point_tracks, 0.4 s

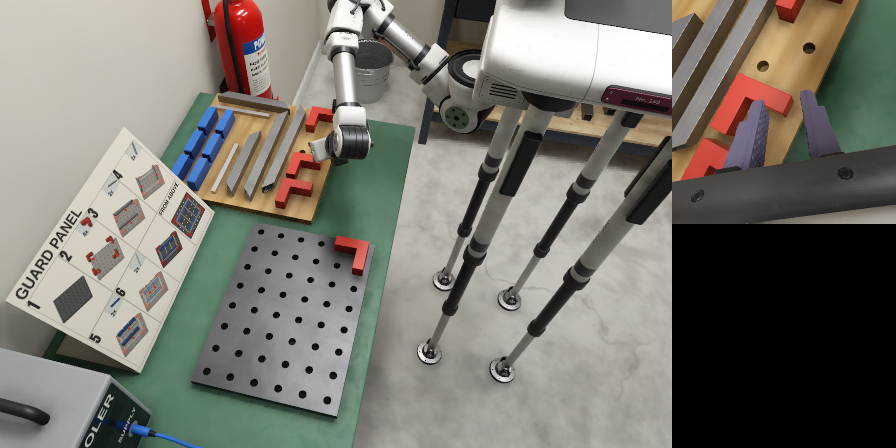R -26 -189 1211, -26 -11 96, 93 -31 22, 29. Base. Camera 999, 0 -58 -82
0: (337.2, 144.2, 1.096)
1: (315.1, 149.2, 1.206)
2: (333.5, 143.8, 1.217)
base: (0.000, 0.000, 0.000)

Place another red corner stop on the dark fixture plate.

0: (319.2, 125.8, 1.131)
1: (308.3, 128.1, 1.248)
2: (327.4, 127.0, 1.251)
